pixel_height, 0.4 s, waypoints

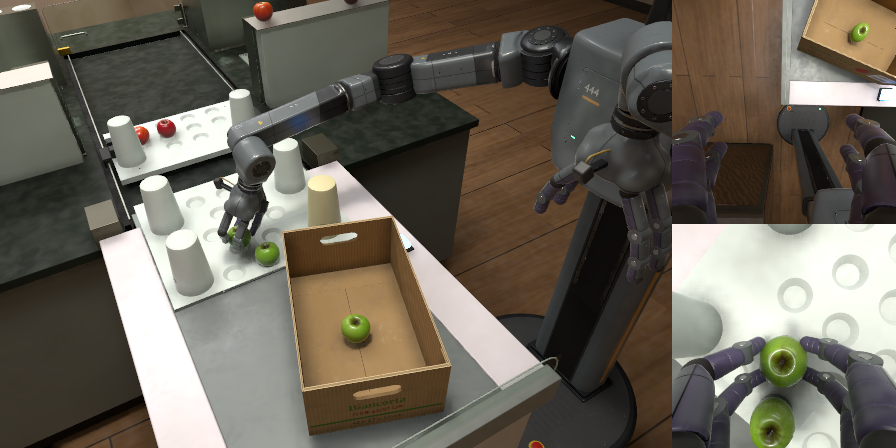R -295 913 1031, -30 95 8, 36 4 93, 41, tips 23 -31 175, 22 29 175, -22 31 175, -22 -30 175. L 371 534 587, 0 100 0, -48 0 88, 151, tips 22 88 176, 22 -88 176, -22 -88 176, -22 88 176. Camera 958, -3 65 76, 100 4 0

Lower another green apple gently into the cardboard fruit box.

R250197185500500500485t500509497i500487496m500485496r500515496 L595230423
